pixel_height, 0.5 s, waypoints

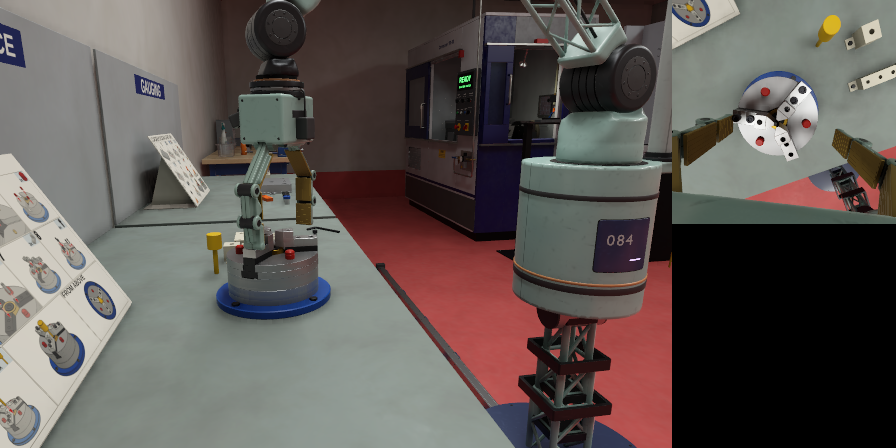R -98 197 784, 0 100 0, 36 0 93, 176. Camera 307, 0 22 98, 100 1 0

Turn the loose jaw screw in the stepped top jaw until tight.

R269233110500500500499
